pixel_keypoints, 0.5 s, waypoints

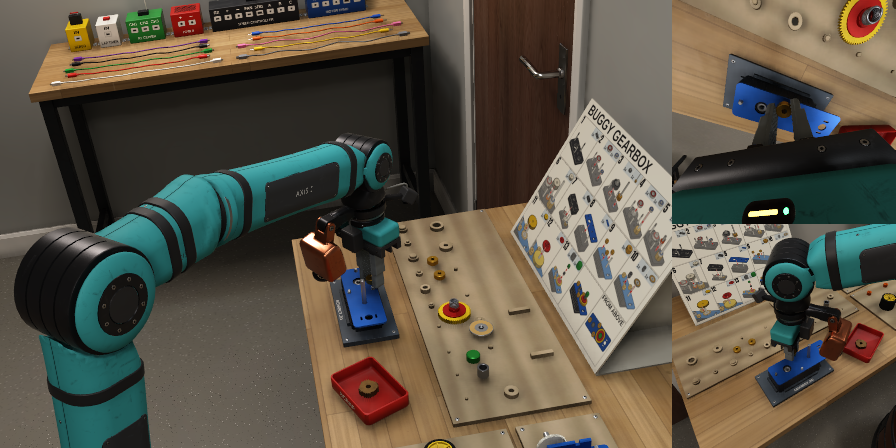R 62 90 1463, 10 84 53, 67 34 -67, 20. Camera 928, -10 -84 -53

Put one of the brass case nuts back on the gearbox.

R530498504532581499540588508
